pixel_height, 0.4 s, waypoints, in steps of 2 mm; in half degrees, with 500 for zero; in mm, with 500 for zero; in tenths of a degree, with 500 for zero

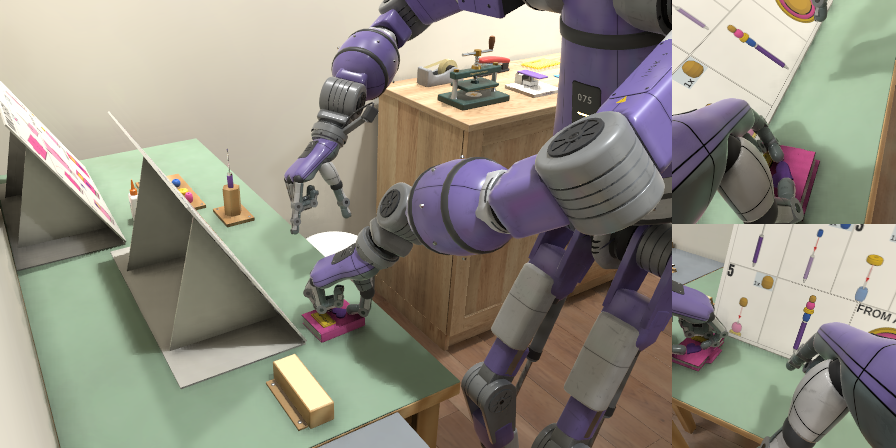R -33 520 994, 20 93 -32, -85 0 -53, 62, tips 15 -6 124, 15 99 126, 6 43 74, -10 40 66. L -1 594 813, 0 100 0, 97 0 -23, 11, tips 18 -28 106, 18 -64 107, 7 -45 64, -10 -42 58. Base. Camera 1385, 0 47 88, 100 1 0

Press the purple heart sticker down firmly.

R319218433500500500501t499500500i500500500m500500499r500500500 L338315396500500500506t500503500i499494501m500500500r500501501 B500500500
